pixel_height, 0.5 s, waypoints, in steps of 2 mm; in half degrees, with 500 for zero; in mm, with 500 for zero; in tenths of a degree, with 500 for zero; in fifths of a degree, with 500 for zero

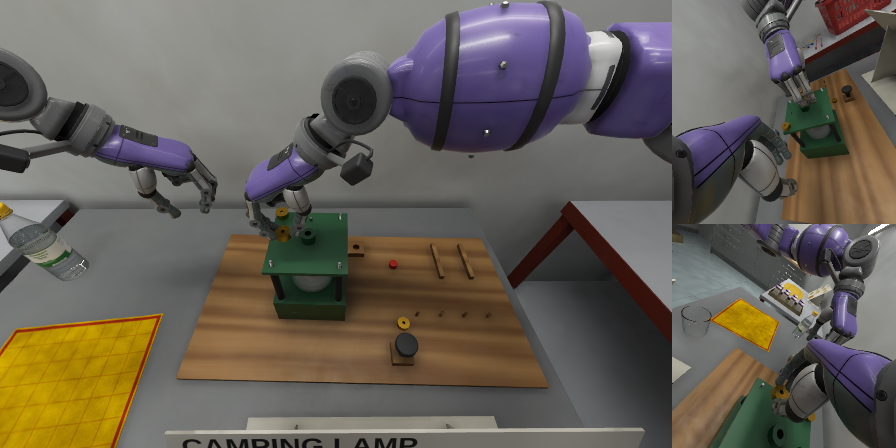R -80 299 268, 0 100 0, -100 0 4, 17, tips 16 31 124, 24 63 125, 6 62 125, -10 42 56. L -239 294 313, 0 100 0, -91 0 -42, 28, tips 15 -25 124, 24 -68 125, 7 -69 126, -10 -40 66. Base. Head 0 47. Camera 1287, 0 73 68, 100 0 0

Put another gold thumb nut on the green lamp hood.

R267252478500496500486t501516495i499492498m500493497r500500500 L188206497500500500500t500501500i500500500m500500500r500500500 B500500500
